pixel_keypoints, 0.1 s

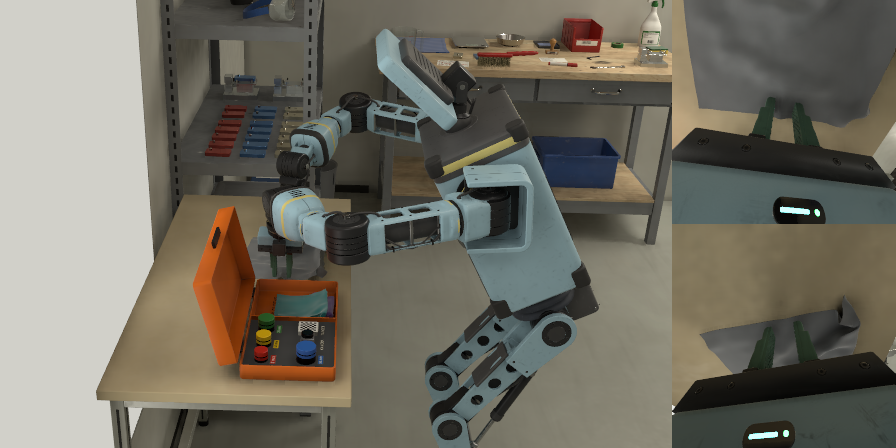R -120 39 2409, -2 96 28, 100 4 -6, 27. L -138 122 2227, -1 85 53, 100 5 -6, 25. Base. Camera 1052, 3 -91 -41

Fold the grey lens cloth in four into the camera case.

R457458500450520500464520500 L445511500454570500440570500 B500500500
